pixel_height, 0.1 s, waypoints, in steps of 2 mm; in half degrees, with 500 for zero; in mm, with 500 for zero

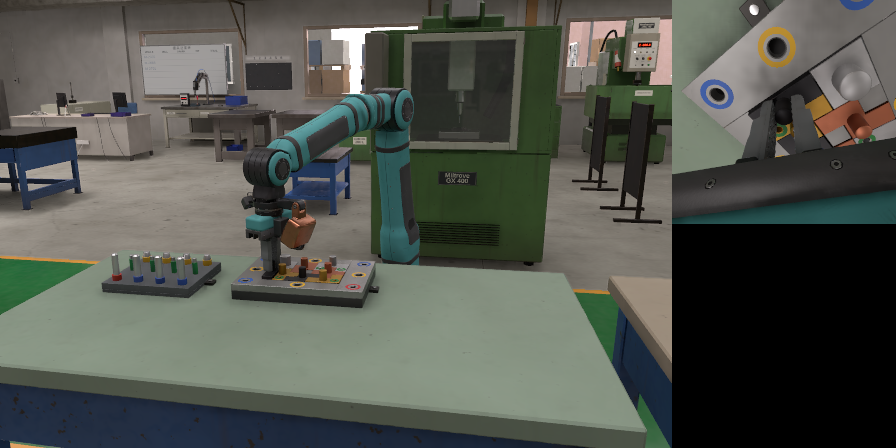R -153 421 1240, 0 100 1, 56 -1 83, 17. Camera 1331, 0 26 97, 100 1 0

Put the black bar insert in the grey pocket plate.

R271265453500500500495
